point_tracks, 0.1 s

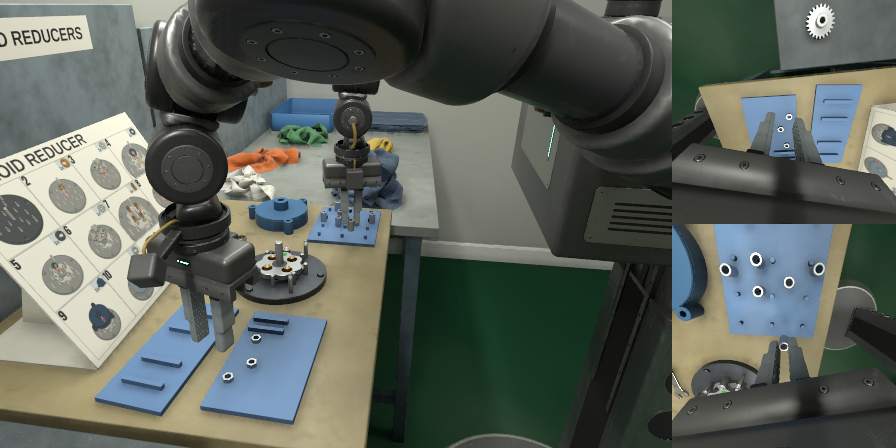R 31 -15 943, 0 90 43, 99 -5 11, 13. L -142 125 524, 0 90 43, -89 -20 42, 26. Base. Camera 1306, 0 -90 -43
0: (350.8, 159.8, 0.892)
1: (342.1, 216.3, 0.942)
2: (357.8, 215.6, 0.945)
10: (197.7, 239.4, 0.473)
11: (195.6, 326.9, 0.534)
12: (226.8, 338.9, 0.514)
base: (0.000, 0.000, 0.000)

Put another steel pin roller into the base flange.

0: (337.4, 160.6, 0.843)
1: (330.6, 220.1, 0.893)
2: (344.0, 219.4, 0.896)
10: (197.0, 240.3, 0.472)
11: (195.1, 327.7, 0.533)
12: (226.3, 339.9, 0.514)
